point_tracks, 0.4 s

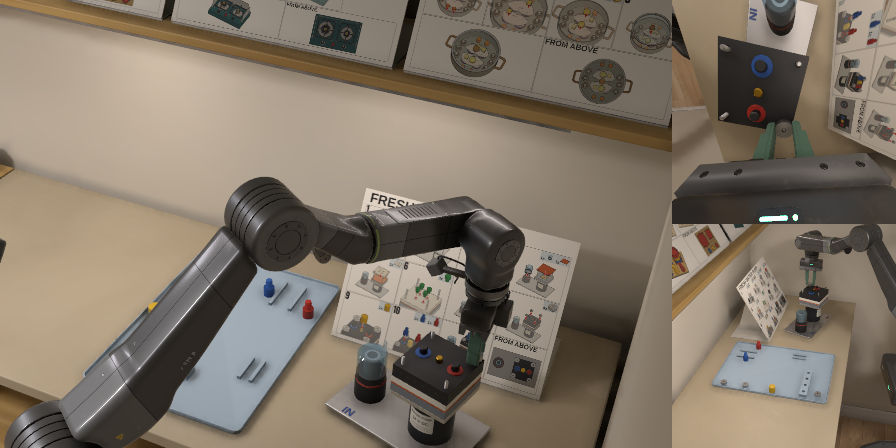R 233 212 1547, -4 83 56, 39 -50 77, 23. Base. Camera 1219, 4 -83 -56
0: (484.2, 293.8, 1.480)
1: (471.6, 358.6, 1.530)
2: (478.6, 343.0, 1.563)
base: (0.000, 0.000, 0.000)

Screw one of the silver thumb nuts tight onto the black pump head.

0: (484.5, 294.1, 1.481)
1: (469.8, 352.1, 1.545)
2: (480.6, 349.9, 1.551)
